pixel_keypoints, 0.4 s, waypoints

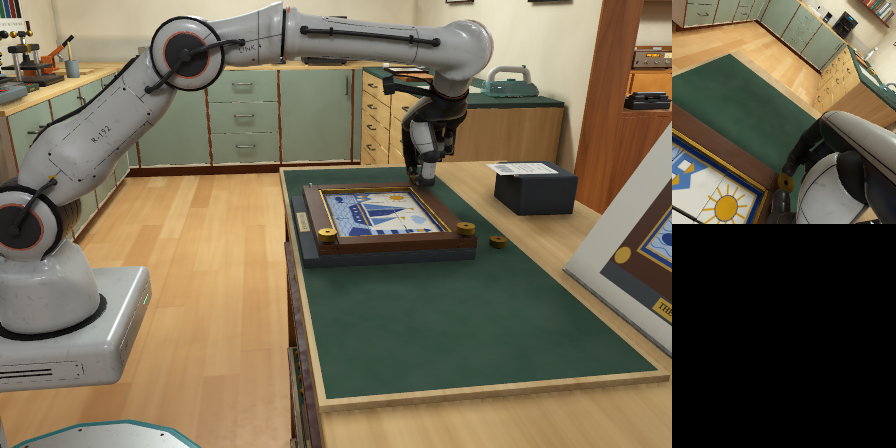R 159 -77 1057, 0 93 36, -13 -36 93, 8, tips 24 45 154, 25 86 156, 9 62 91, -14 58 81, -31 59 74. Base. Camera 346, 1 -93 -36

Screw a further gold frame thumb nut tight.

R583346498580441502581437494t502515494i503484492m500502498r500502498l500500499 B500500500
